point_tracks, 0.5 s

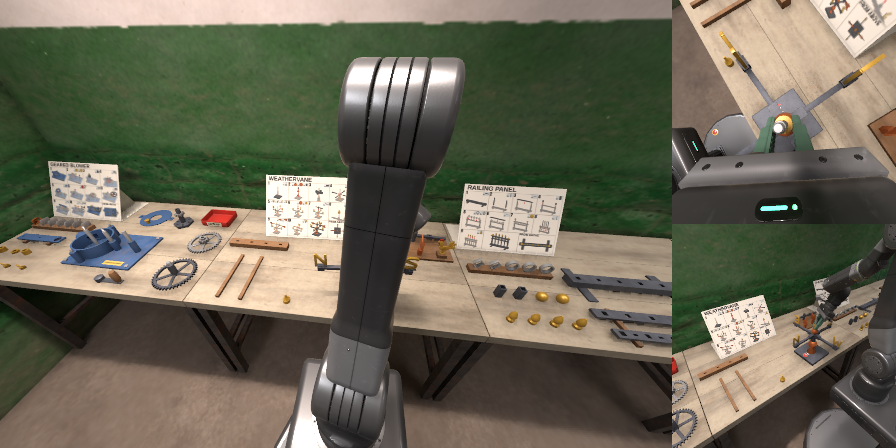R 99 104 728, -39 54 74, 55 -51 66, 22. Base. Head 7 38. Camera 736, 0 -79 -61
0: (386.5, 236.6, 0.639)
1: (362.5, 258.9, 0.714)
2: (368.5, 251.1, 0.742)
base: (0.000, 0.000, 0.000)
head: (0.124, 0.655)

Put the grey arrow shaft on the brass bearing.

0: (386.9, 236.3, 0.638)
1: (361.4, 260.5, 0.706)
2: (370.1, 249.2, 0.747)
head: (0.122, 0.656)
